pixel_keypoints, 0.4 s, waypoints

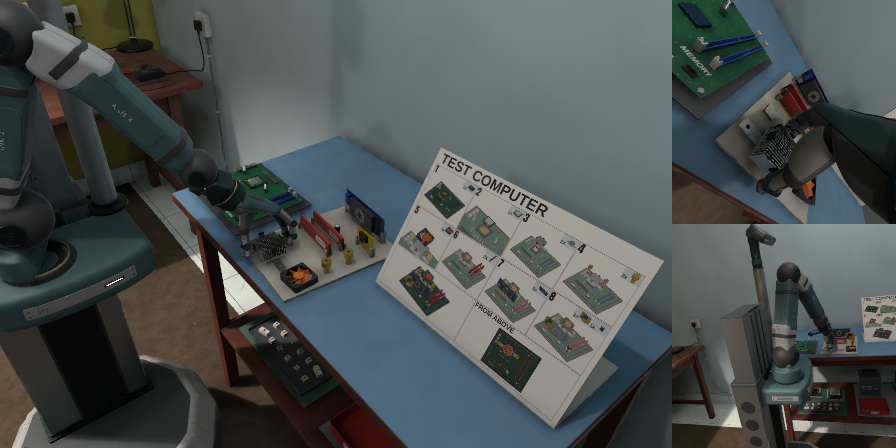R -146 46 1121, 13 91 39, 85 -31 43, 78, tips 15 0 125, 21 94 126, 4 94 125. Base. Camera 735, 0 -81 -59

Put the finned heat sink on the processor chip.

R421453500413541501450521499t500503500i500496500m500495500 B500500500
